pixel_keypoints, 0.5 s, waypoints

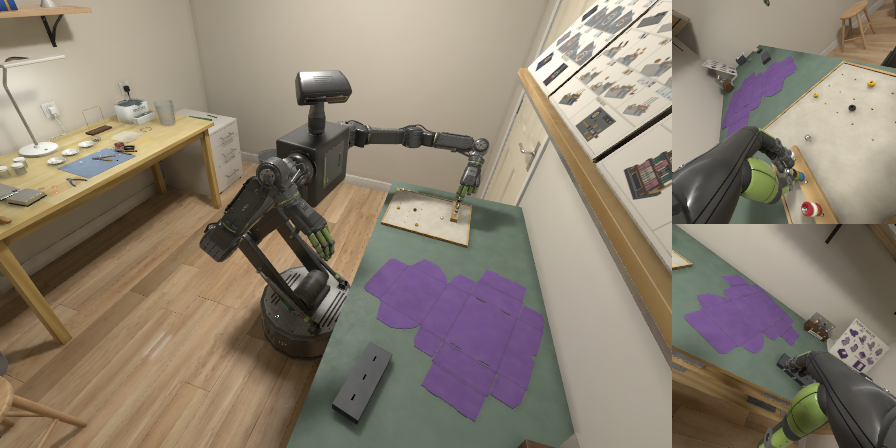R -67 55 894, -6 80 60, 89 32 -32, 96, tips 15 -12 123, 21 106 124, 4 106 125, -13 107 122, -28 104 102. L 547 -121 1444, -7 79 60, 42 -53 74, 7, tips 14 -35 124, 24 -58 125, 7 -58 125, -10 -42 57, -22 -42 52. Base. Camera 835, 6 -80 -60

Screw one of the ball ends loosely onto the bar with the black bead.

R476474500457518500493539500 L631421500620454504625462496t501505500i500496500m500496501r500499499l500500499 B500500500
